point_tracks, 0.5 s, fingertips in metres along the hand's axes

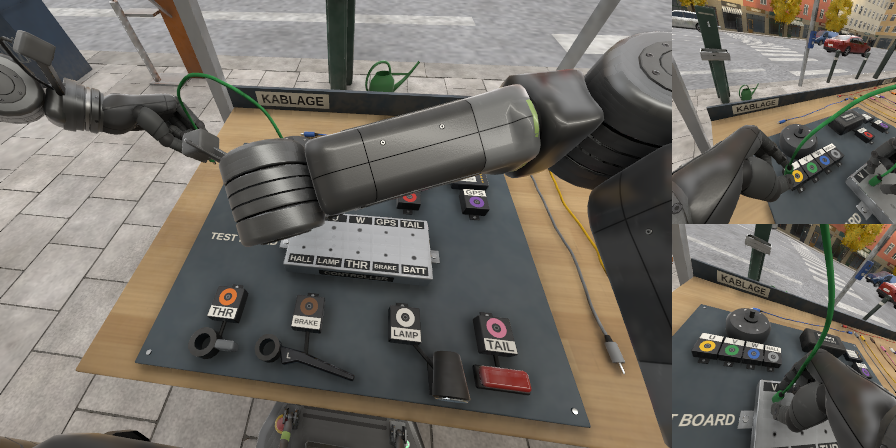R -47 -14 430, -18 47 86, 49 -72 49, 10, tips 15 29 125, 15 65 126, 6 43 74, -10 40 66, -21 39 60. L -226 -127 447, 65 60 47, -33 78 -53, 1, tips 14 -36 125, 16 -59 126, 7 -44 66, -10 -42 59, -22 -41 53. Base. Camera 418, -2 -57 -82
0: (315.1, 166.6, 0.327)
1: (301.7, 220.8, 0.423)
2: (311.7, 207.9, 0.438)
3 thumb: (0.015, 0.029, 0.125)
4 index: (0.015, 0.065, 0.126)
5 middle: (0.006, 0.043, 0.074)
6 ring: (-0.010, 0.040, 0.066)
7 little: (-0.021, 0.039, 0.060)
10: (133.1, 90.6, 0.391)
11: (200.2, 152.9, 0.442)
12: (207.3, 145.5, 0.453)
13 thumb: (0.014, -0.036, 0.125)
14 index: (0.016, -0.059, 0.126)
15 middle: (0.007, -0.044, 0.066)
16 ring: (-0.010, -0.042, 0.059)
17 little: (-0.022, -0.041, 0.053)
base: (0.000, 0.000, 0.000)

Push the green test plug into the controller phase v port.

0: (315.1, 166.3, 0.326)
1: (303.4, 218.3, 0.425)
2: (310.0, 209.8, 0.435)
3 thumb: (0.015, 0.036, 0.125)
4 index: (0.016, 0.056, 0.126)
10: (132.8, 90.7, 0.391)
11: (200.1, 152.9, 0.442)
12: (207.0, 145.6, 0.453)
13 thumb: (0.015, -0.045, 0.122)
14 index: (0.017, -0.049, 0.124)
15 middle: (0.007, -0.044, 0.065)
16 ring: (-0.010, -0.042, 0.058)
17 little: (-0.021, -0.041, 0.052)
